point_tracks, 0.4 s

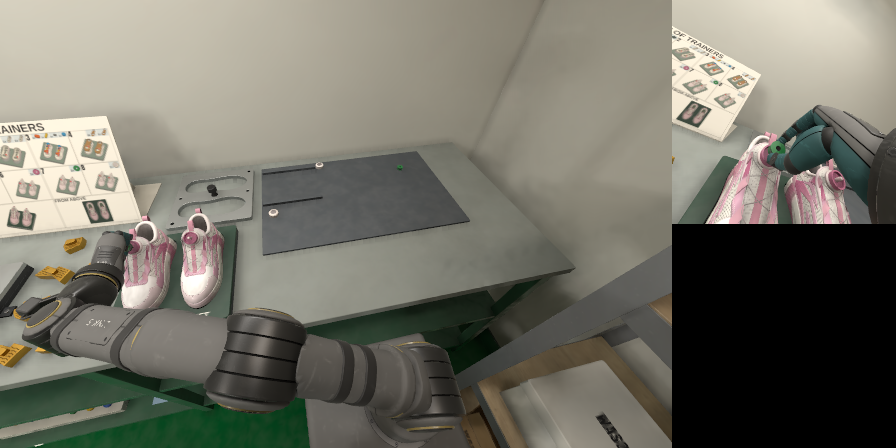R -453 49 533, -37 6 93, 9 -99 10, 7, tips 13 25 104, 13 52 105, 6 37 56. Base. Head -12 48. Camera 1390, 0 -67 -74
0: (94.2, 247.9, 0.422)
1: (122.8, 252.2, 0.532)
2: (125.0, 239.8, 0.534)
3: (0.013, 0.025, 0.104)
4: (0.013, 0.052, 0.105)
5: (0.006, 0.037, 0.056)
base: (0.000, 0.000, 0.000)
head: (-0.209, 0.839)

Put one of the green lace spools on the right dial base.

0: (98.8, 248.1, 0.431)
1: (126.2, 250.7, 0.541)
2: (127.8, 241.6, 0.543)
3: (0.014, 0.029, 0.103)
4: (0.013, 0.047, 0.104)
5: (0.006, 0.037, 0.057)
